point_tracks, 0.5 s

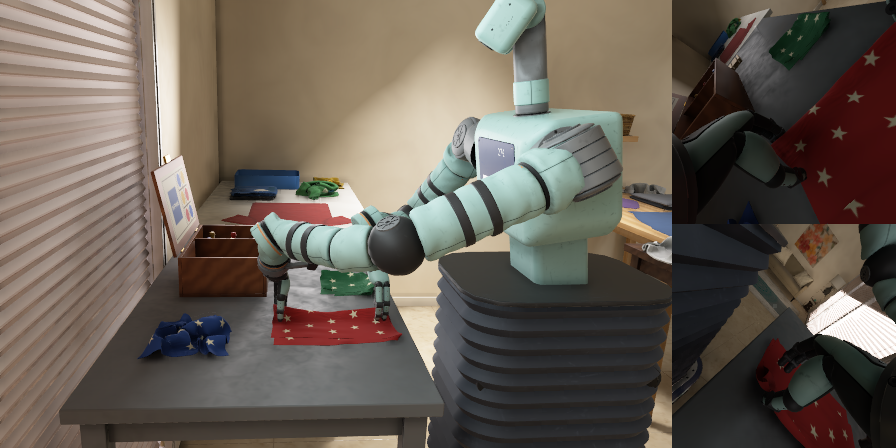R 94 189 1146, -2 99 11, 8 12 -99, 40, tips 13 13 104, 18 66 105, 3 65 106. L -117 187 1127, -2 99 11, 9 11 -99, 40, tips 13 -13 104, 18 -66 106, 4 -66 105. Base. Camera 478, 3 -97 -24
0: (380.4, 255.8, 1.132)
1: (376.5, 306.9, 1.176)
2: (381.2, 314.6, 1.116)
3: (0.013, 0.013, 0.104)
4: (0.018, 0.066, 0.105)
5: (0.003, 0.065, 0.106)
10: (280.1, 255.5, 1.114)
11: (279.5, 315.3, 1.098)
12: (280.0, 307.5, 1.157)
13: (0.013, -0.013, 0.104)
14: (0.018, -0.066, 0.106)
15: (0.004, -0.066, 0.105)
base: (0.000, 0.000, 0.000)

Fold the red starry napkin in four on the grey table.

0: (381.4, 256.8, 1.124)
1: (376.7, 306.7, 1.174)
2: (381.3, 315.9, 1.115)
3: (0.012, 0.013, 0.104)
10: (279.8, 256.7, 1.105)
11: (279.3, 316.9, 1.096)
12: (279.8, 307.3, 1.155)
14: (0.018, -0.066, 0.105)
15: (0.003, -0.066, 0.105)
